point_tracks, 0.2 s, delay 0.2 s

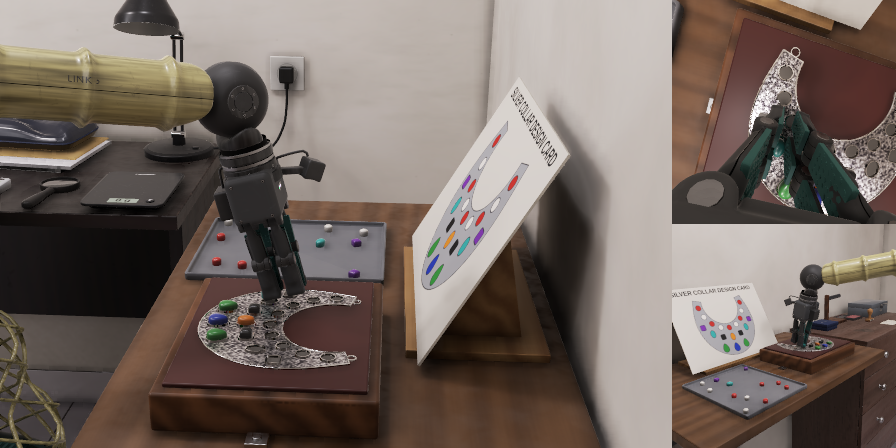R -66 68 1115, 24 92 32, -6 34 -94, 12. Base. Camera 1380, 1 -94 -35
0: (255.4, 188.0, 1.077)
1: (283.1, 273.3, 1.131)
2: (280.0, 283.8, 1.100)
base: (0.000, 0.000, 0.000)

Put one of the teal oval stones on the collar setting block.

0: (255.1, 193.5, 1.078)
1: (283.2, 278.7, 1.131)
2: (280.5, 288.1, 1.104)
